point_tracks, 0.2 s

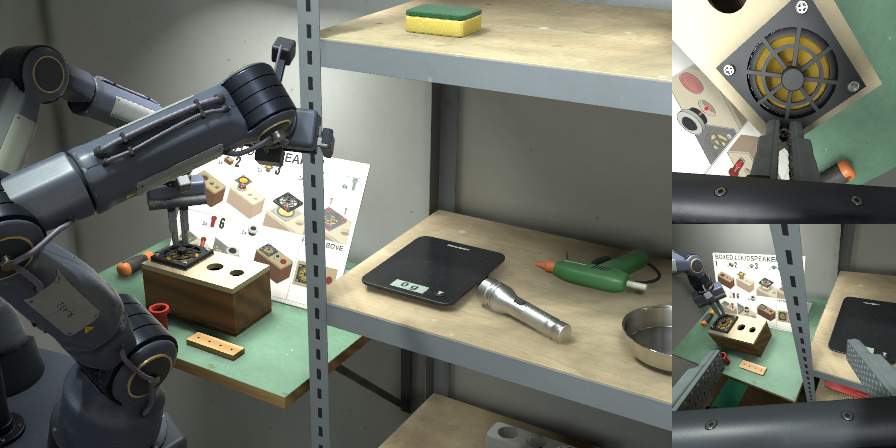R -70 -107 1274, 7 12 99, 99 12 -9, 110. L -308 27 1885, 2 92 39, -96 12 -24, 8. Base. Camera 876, -2 -92 -39
0: (269.7, 122.6, 1.156)
1: (234.8, 137.4, 1.280)
2: (330.5, 148.2, 1.269)
10: (174.1, 179.8, 1.839)
11: (172.1, 237.6, 1.882)
12: (186.1, 235.9, 1.889)
base: (0.000, 0.000, 0.000)

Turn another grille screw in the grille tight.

0: (269.6, 122.7, 1.156)
1: (234.8, 137.5, 1.280)
2: (330.5, 148.2, 1.269)
10: (174.0, 179.6, 1.839)
11: (174.7, 236.2, 1.888)
12: (184.2, 236.8, 1.884)
